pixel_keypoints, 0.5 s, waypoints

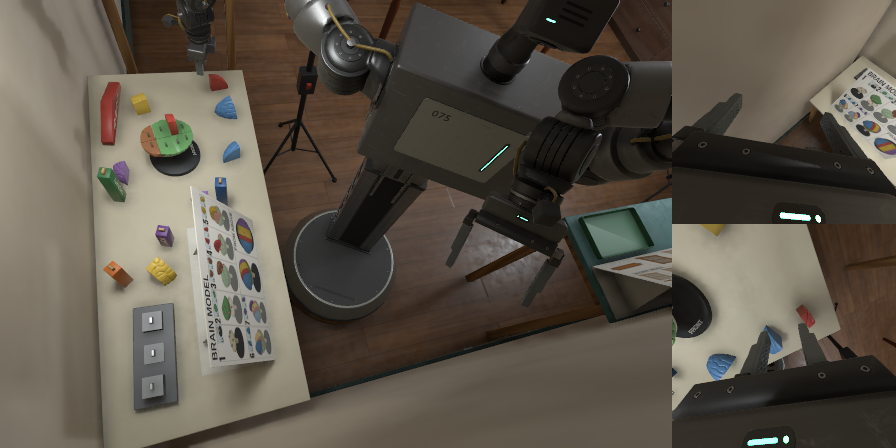R -414 -490 1211, -24 30 92, 4 -95 32, 40. L 234 82 602, -34 88 33, -83 -45 35, 110. Base. Camera 1955, 21 -38 -90

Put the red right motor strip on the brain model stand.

R373227582379280575373259571 L690474500612548500693611500 B500500500
